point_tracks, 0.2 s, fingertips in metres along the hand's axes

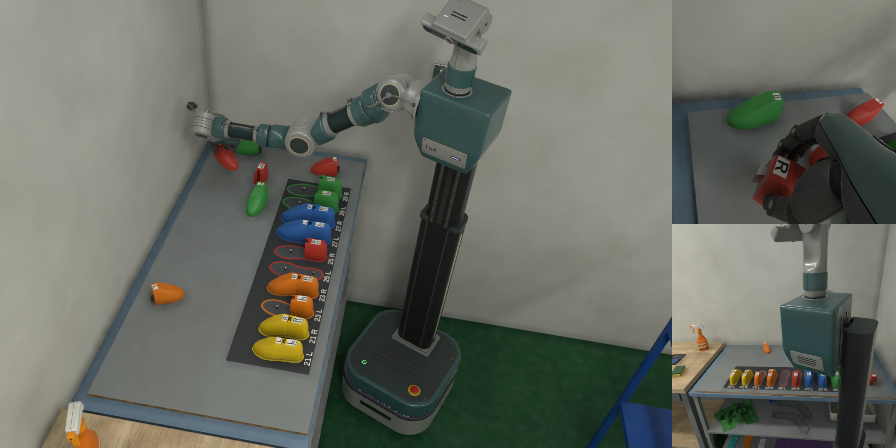R -395 -262 2269, -26 52 81, 77 -39 50, 35, tips 15 21 124, 24 68 125, 6 73 126, -10 42 57, -22 42 52. Base. Camera 1519, 7 -73 -68
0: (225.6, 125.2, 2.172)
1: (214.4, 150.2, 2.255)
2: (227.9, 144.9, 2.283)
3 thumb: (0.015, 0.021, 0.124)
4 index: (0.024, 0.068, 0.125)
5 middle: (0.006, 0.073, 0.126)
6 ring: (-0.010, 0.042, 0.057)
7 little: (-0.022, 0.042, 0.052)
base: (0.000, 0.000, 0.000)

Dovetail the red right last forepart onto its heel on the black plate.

0: (225.7, 124.8, 2.171)
1: (216.4, 149.1, 2.258)
2: (226.2, 145.2, 2.278)
3 thumb: (0.018, 0.057, 0.111)
4 index: (0.022, 0.050, 0.119)
5 middle: (0.006, 0.054, 0.118)
7 little: (-0.021, 0.042, 0.051)
